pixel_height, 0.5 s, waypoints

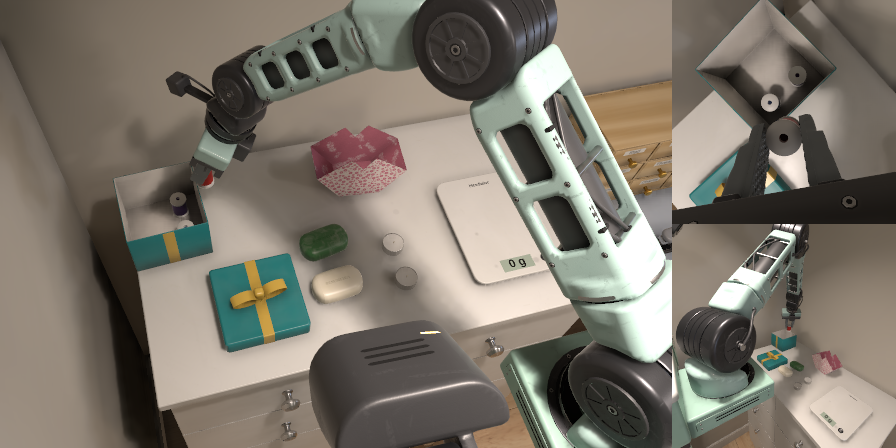R -143 826 620, -37 93 8, 22 0 97, 27. Camera 1016, 6 84 54, 100 -7 0

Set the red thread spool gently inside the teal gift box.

R137167167501496500494
